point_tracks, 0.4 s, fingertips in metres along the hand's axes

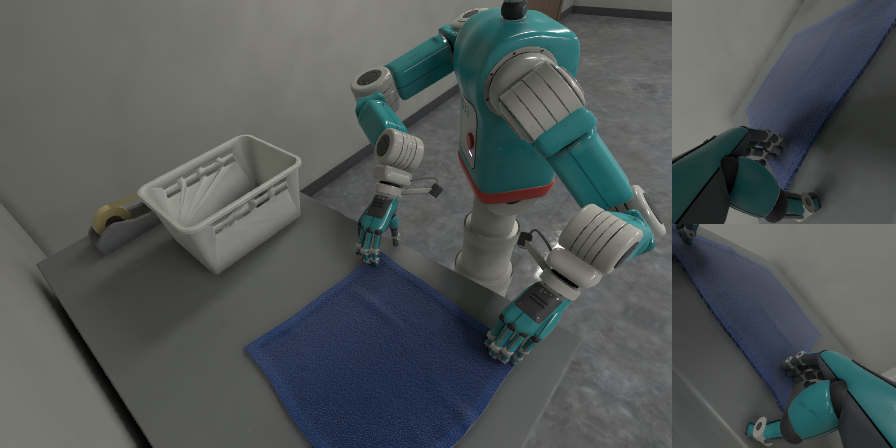R 80 45 643, 17 84 51, -64 49 -59, 52, tips 10 0 82, 14 62 82, 3 62 83, -8 62 80, -19 62 71. L 222 146 506, 3 74 67, 85 -38 38, 48, tips 10 -2 82, 14 -60 83, 2 -59 82, -8 -60 80, -18 -59 72. Camera 476, -11 -75 -65
0: (375.3, 184.8, 0.582)
1: (396.1, 239.1, 0.664)
2: (371.2, 262.2, 0.622)
3 thumb: (0.010, 0.000, 0.082)
4 index: (0.014, 0.062, 0.082)
5 middle: (0.003, 0.062, 0.083)
6 ring: (-0.008, 0.062, 0.080)
7 little: (-0.019, 0.062, 0.071)
10: (536.7, 275.6, 0.425)
11: (525.1, 323.9, 0.518)
12: (489.2, 349.4, 0.493)
13 thumb: (0.010, -0.002, 0.082)
14 index: (0.014, -0.060, 0.083)
15 middle: (0.002, -0.059, 0.082)
16 ring: (-0.008, -0.060, 0.080)
17 little: (-0.018, -0.059, 0.072)

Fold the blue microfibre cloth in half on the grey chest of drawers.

0: (375.5, 185.5, 0.584)
1: (392.6, 242.8, 0.660)
2: (375.1, 259.0, 0.630)
3 thumb: (0.010, 0.004, 0.082)
4 index: (0.014, 0.055, 0.082)
5 middle: (0.003, 0.057, 0.083)
6 ring: (-0.008, 0.056, 0.080)
7 little: (-0.019, 0.057, 0.072)
10: (536.6, 275.7, 0.425)
11: (522.1, 326.1, 0.516)
12: (492.4, 347.3, 0.495)
13 thumb: (0.010, -0.008, 0.082)
14 index: (0.014, -0.054, 0.083)
15 middle: (0.002, -0.054, 0.082)
16 ring: (-0.008, -0.054, 0.080)
17 little: (-0.018, -0.055, 0.072)
